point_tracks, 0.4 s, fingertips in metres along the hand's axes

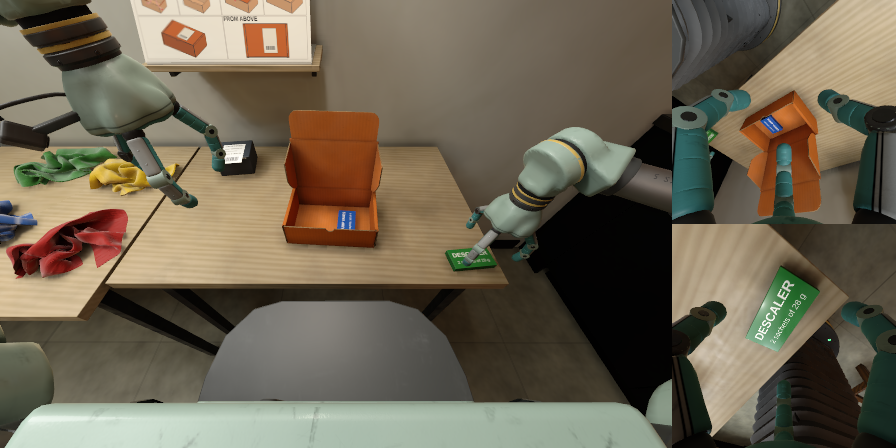R 353 53 530, 0 65 76, 10 76 -64, 119, tips 0 -68 147, 58 34 146, -59 34 147. L -217 -66 332, 14 63 76, -98 -4 22, 73, tips 0 45 147, 38 -23 147, -38 -22 147. Base. Head 0 50. Camera 519, 0 -64 -77
0: (515.2, 210.5, 0.439)
1: (469.9, 223.0, 0.575)
2: (501.1, 271.8, 0.486)
3 thumb: (0.000, -0.068, 0.147)
4 index: (0.058, 0.034, 0.146)
5 middle: (-0.059, 0.034, 0.147)
10: (117.0, 91.1, 0.241)
11: (163.2, 178.6, 0.342)
12: (215.7, 178.4, 0.322)
13 thumb: (0.000, 0.045, 0.147)
14 index: (0.038, -0.023, 0.147)
15 middle: (-0.038, -0.022, 0.147)
base: (0.000, 0.000, 0.000)
head: (-0.001, 0.873)

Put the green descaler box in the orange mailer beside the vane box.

0: (513.7, 213.0, 0.445)
1: (469.1, 224.7, 0.581)
2: (500.5, 273.4, 0.492)
4 index: (0.059, 0.034, 0.146)
5 middle: (-0.058, 0.034, 0.146)
10: (117.3, 91.1, 0.241)
11: (163.3, 178.5, 0.343)
12: (215.8, 178.3, 0.322)
14 index: (0.039, -0.022, 0.147)
15 middle: (-0.039, -0.022, 0.147)
